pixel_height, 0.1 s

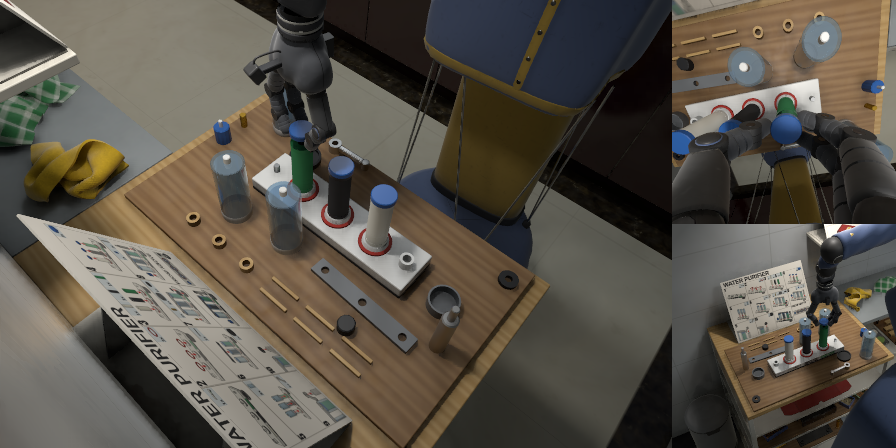R -32 563 580, 0 100 0, -56 0 83, 31, tips 0 -27 177, 15 27 179, -15 27 178. Camera 760, 3 82 58, 100 -4 0

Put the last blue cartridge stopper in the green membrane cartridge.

R302129194499500499485t500510497i500490498m500492498
